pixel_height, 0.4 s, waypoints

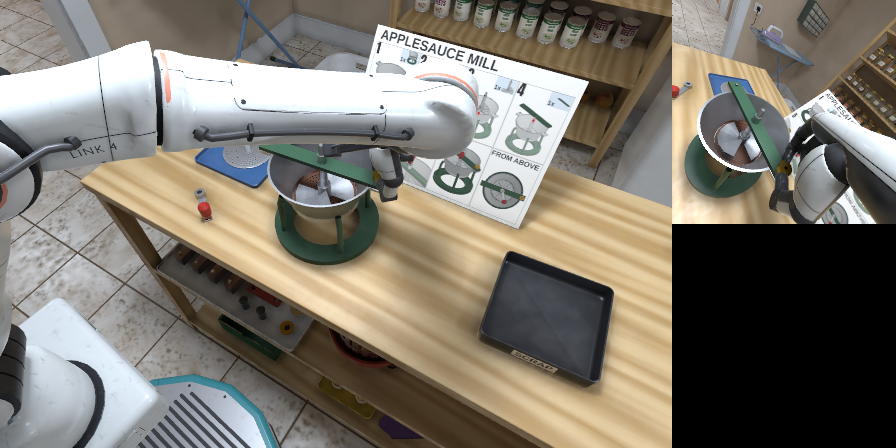R 62 549 518, 1 100 3, -11 -3 99, 8, tips 25 45 154, 26 85 156, 9 64 90, -15 60 80, -31 59 72. Base. Camera 729, -3 79 61, 100 3 0

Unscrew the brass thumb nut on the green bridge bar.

R380179179499430502492t501512495i502487494m500499500r500500500l501500500 B500500500
